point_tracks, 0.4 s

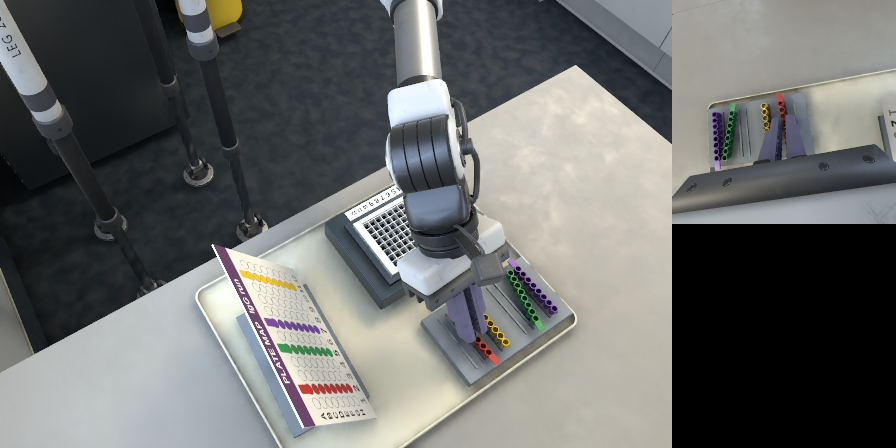R 155 117 676, 31 82 48, -81 49 -31, 8. Camera 679, 0 -52 -85
0: (447.5, 240.6, 0.618)
1: (479.1, 318.5, 0.680)
2: (461.2, 331.6, 0.671)

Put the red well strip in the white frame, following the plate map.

0: (450.0, 222.1, 0.598)
1: (482.0, 304.3, 0.660)
2: (464.3, 317.1, 0.652)
